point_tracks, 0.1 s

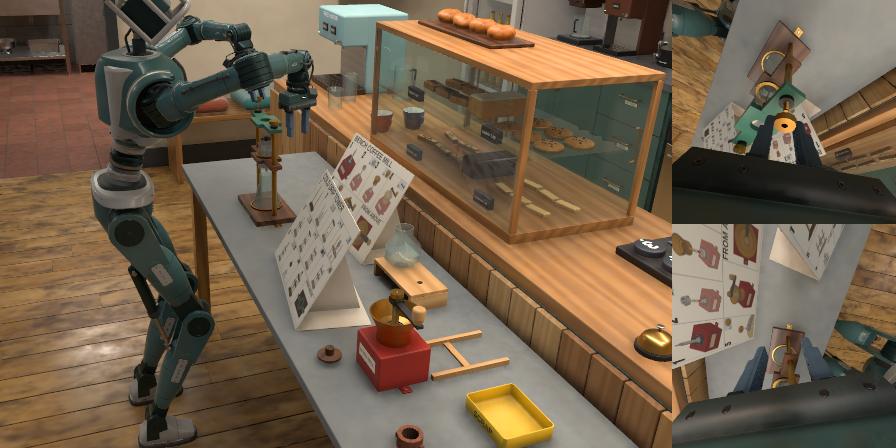R -115 -277 2152, -3 91 41, -70 27 -66, 47. L -254 -416 2366, 27 95 16, 68 -31 66, 27. Base. Camera 982, 3 -91 -42
0: (297.0, 90.3, 2.102)
1: (304.7, 128.0, 2.174)
2: (288.0, 132.2, 2.130)
10: (246.6, 59.7, 2.347)
11: (262.7, 94.4, 2.382)
12: (251.9, 97.2, 2.351)
base: (0.000, 0.000, 0.000)

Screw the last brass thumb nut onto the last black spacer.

0: (296.9, 90.4, 2.102)
1: (304.6, 128.1, 2.174)
2: (288.0, 132.3, 2.130)
10: (246.7, 62.9, 2.350)
11: (261.9, 97.7, 2.382)
12: (253.3, 100.0, 2.358)
